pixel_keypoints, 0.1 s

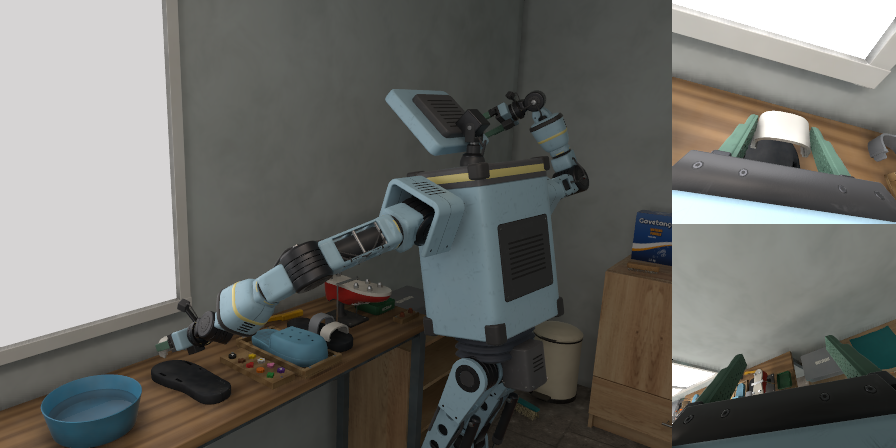R 540 -353 2087, -77 38 51, 62 23 75, 110. L -444 322 1532, -71 31 63, 62 -16 77, 70. Base. Camera 1544, 1 -98 -22

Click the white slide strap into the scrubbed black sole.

R674333500 L361673492350677491324692495 B500500500
